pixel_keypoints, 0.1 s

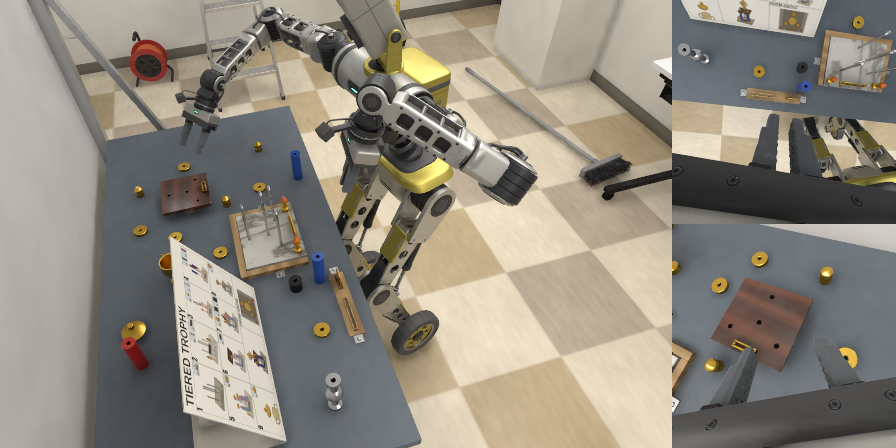R -450 -242 1568, -39 90 22, -78 -44 45, 62. L 22 -83 1037, -24 70 67, -18 -71 68, 13. Base. Camera 1106, -4 -68 -73

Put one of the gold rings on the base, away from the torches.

R364333531359393526343380524 L526367500 B500500500
